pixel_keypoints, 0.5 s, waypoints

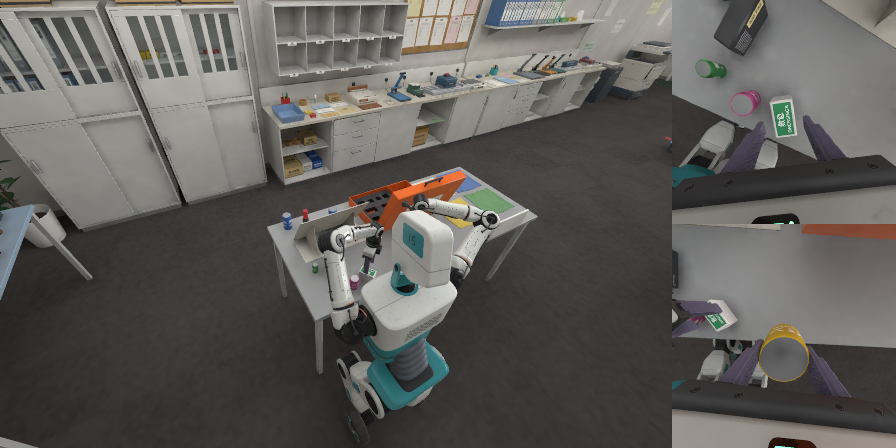R 363 97 1403, -3 73 68, 92 -24 31, 73. L 167 213 1423, -3 74 68, 45 -59 67, 68. Base. Camera 1228, 3 -73 -68

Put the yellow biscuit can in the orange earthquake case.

R576501500564530501578524498 L533549529534562527527580528 B500500500
